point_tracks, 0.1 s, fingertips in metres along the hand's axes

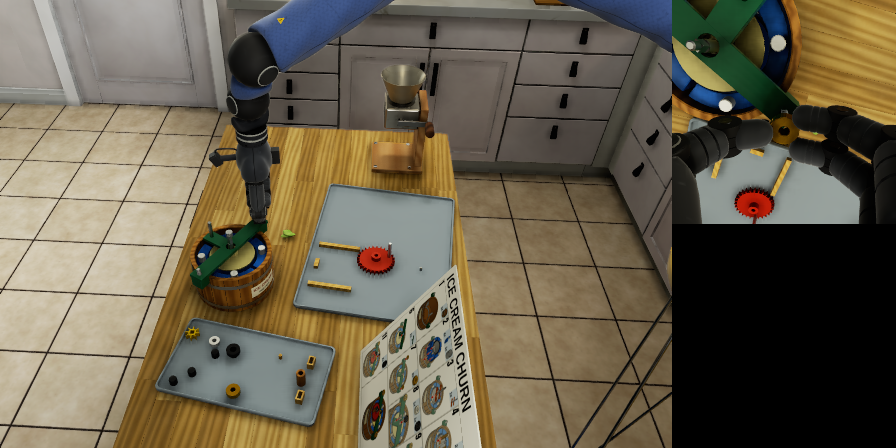R -161 -28 1233, -1 75 66, -12 -66 74, 14, tips 0 -21 159, 15 16 161, -15 16 161. Base. Camera 947, 1 -74 -67
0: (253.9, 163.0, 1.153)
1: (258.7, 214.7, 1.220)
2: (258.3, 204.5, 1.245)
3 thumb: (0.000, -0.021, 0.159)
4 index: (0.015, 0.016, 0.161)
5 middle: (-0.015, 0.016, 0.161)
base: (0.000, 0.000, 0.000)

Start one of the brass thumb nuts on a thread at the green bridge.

0: (252.6, 164.7, 1.155)
1: (257.3, 214.1, 1.227)
2: (257.1, 208.0, 1.242)
3 thumb: (0.000, -0.014, 0.156)
4 index: (0.015, 0.008, 0.156)
5 middle: (-0.015, 0.008, 0.156)
